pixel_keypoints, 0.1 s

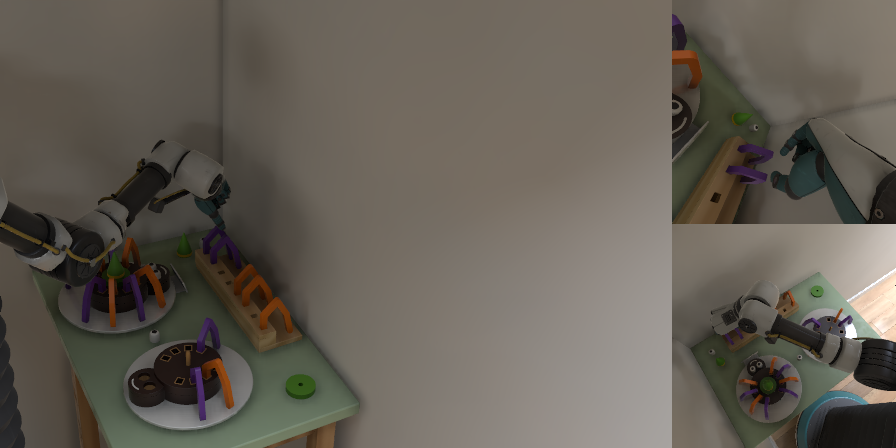R -249 -11 1871, 30 67 67, -39 -56 73, 14, tips 15 26 124, 15 68 125, 6 43 74, -10 40 66, -21 39 59. Base. Camera 1156, 7 -84 -54

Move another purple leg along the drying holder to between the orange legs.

R359429511384492513379481510t500499500i500500500m500500500r500500500l500500500 B500500500
